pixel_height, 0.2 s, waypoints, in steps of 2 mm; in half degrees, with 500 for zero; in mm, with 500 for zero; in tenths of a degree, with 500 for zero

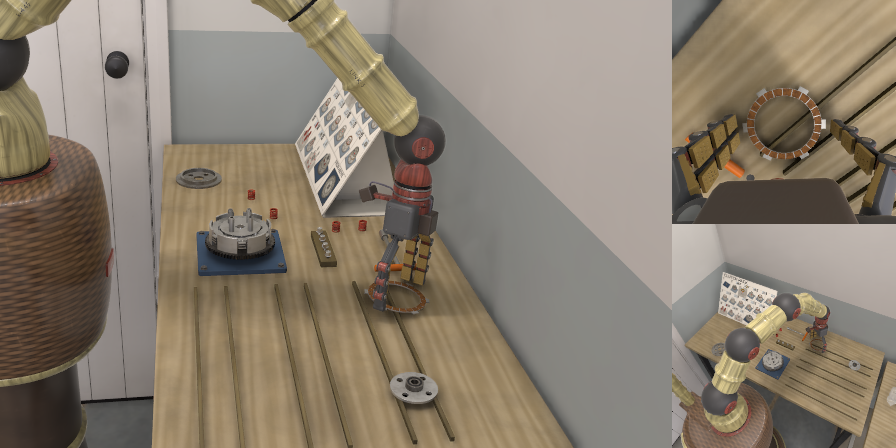R 148 712 1193, -5 100 -7, -49 -8 -87, 126. Base. Camera 1544, 3 44 90, 100 -6 0

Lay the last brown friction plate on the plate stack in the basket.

R396292417500500500485 B500500500
